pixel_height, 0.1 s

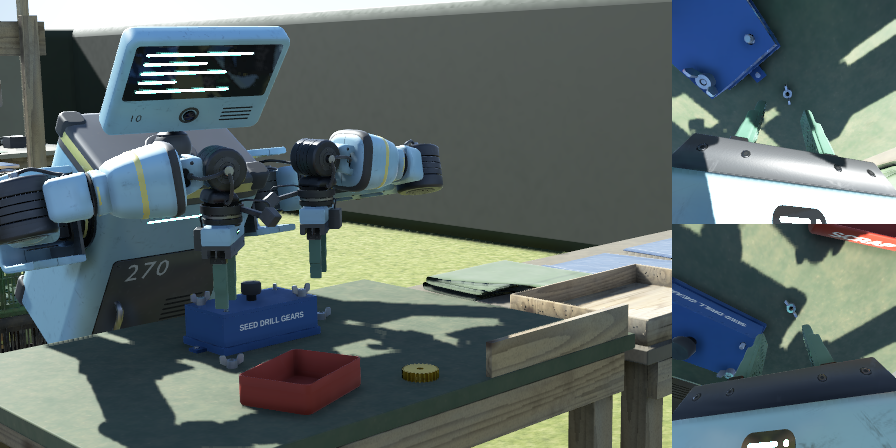R -186 378 1722, 0 100 1, -11 2 -99, 50. L -42 391 2013, 0 100 1, 14 -1 99, 50. Base. Camera 490, 0 15 99, 100 2 0

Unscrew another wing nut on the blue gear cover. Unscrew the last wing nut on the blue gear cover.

R220285125501547501500 L315259117500548500500
